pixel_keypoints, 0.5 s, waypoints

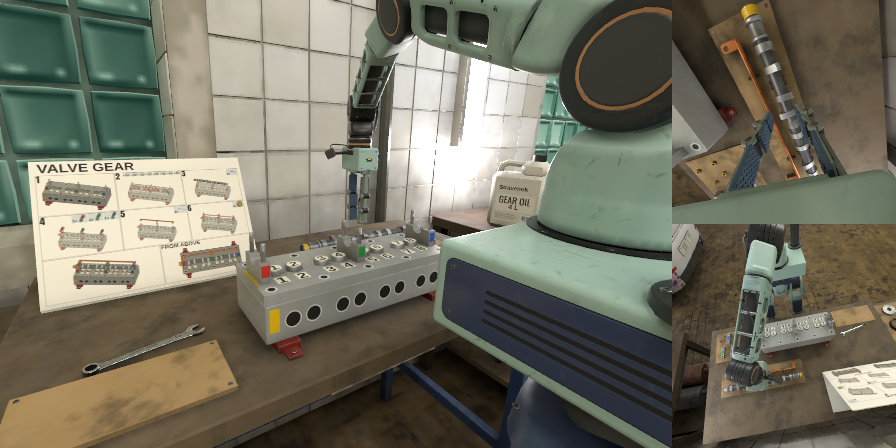R 60 -28 953, -2 97 25, -45 -23 86, 40. Base. Camera 1159, 2 -96 -27

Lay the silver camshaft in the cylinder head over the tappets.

R521456522525522524514513522
